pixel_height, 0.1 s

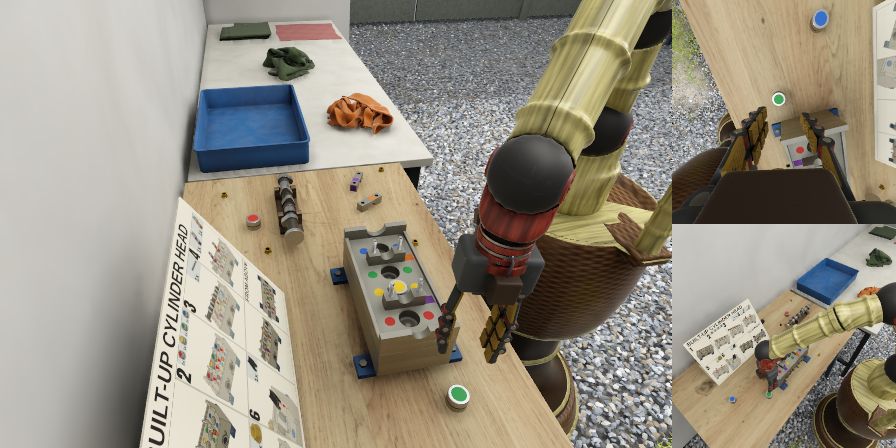R 195 512 369, -3 100 -3, -100 -3 2, 54. Base. Camera 659, 1 63 78, 100 -1 0

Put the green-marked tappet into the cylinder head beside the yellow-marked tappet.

R469363111502505497500 B500500500
